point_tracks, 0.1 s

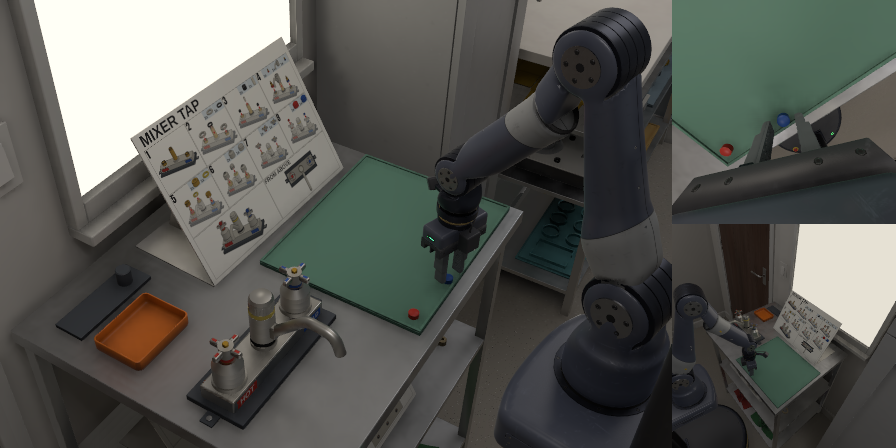R 201 82 1487, 0 76 65, 78 -40 47, 33. Base. Camera 1917, 1 -76 -65
0: (455.1, 217.7, 1.409)
1: (437.6, 275.6, 1.475)
2: (459.1, 262.8, 1.500)
base: (0.000, 0.000, 0.000)

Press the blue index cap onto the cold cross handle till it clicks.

0: (454.2, 221.9, 1.415)
1: (436.8, 279.4, 1.481)
2: (458.2, 266.6, 1.506)
